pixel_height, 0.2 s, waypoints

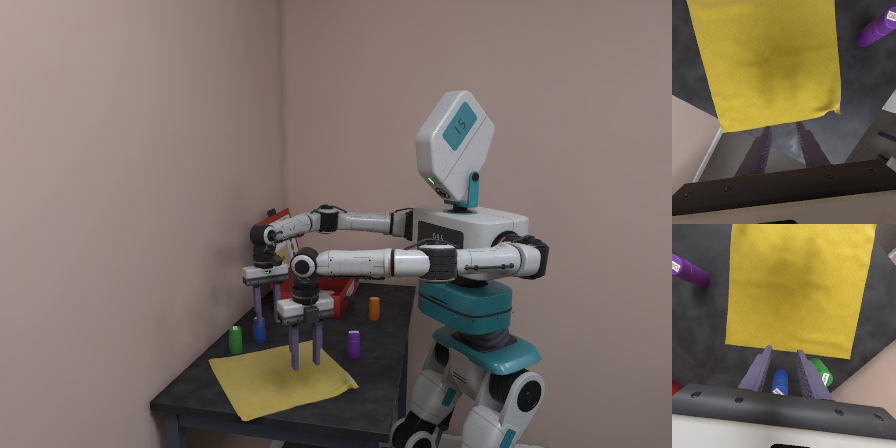R -201 562 1388, 5 100 -5, -91 2 -42, 44. L -73 561 1116, -1 100 7, 90 -2 43, 45. Base. Camera 669, 0 19 98, 100 0 0

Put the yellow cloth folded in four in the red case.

R267321102498499502503 L303363103499501503500 B500500500
